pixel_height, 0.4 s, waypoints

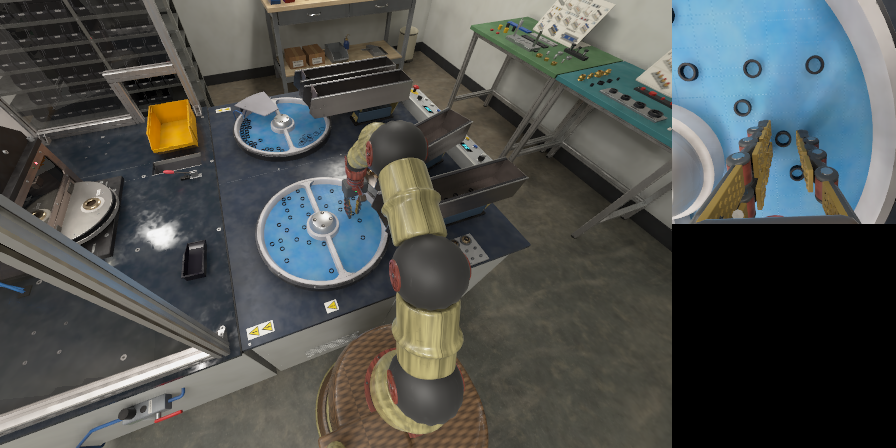R 73 882 695, 0 100 -1, 94 0 34, 27. Base. Camera 902, 0 82 58, 100 0 0

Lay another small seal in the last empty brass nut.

R352210020500500500485 B499500500
